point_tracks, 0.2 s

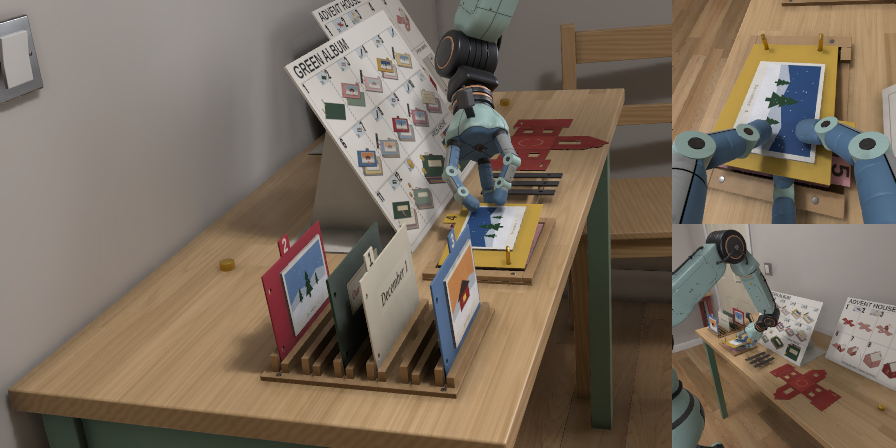R 207 -30 1300, 5 87 -49, -67 39 63, 25, tips 0 -20 147, 17 9 147, -20 11 146. Base. Camera 503, -11 -93 -35
0: (475.5, 129.0, 1.358)
1: (498.7, 194.4, 1.285)
2: (473.3, 207.6, 1.314)
3: (0.000, -0.020, 0.147)
4: (0.017, 0.009, 0.147)
5: (-0.020, 0.011, 0.146)
base: (0.000, 0.000, 0.000)

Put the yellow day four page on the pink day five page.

0: (474.0, 126.5, 1.354)
1: (498.5, 196.4, 1.291)
2: (473.8, 208.2, 1.321)
4: (0.017, 0.010, 0.147)
5: (-0.019, 0.011, 0.147)
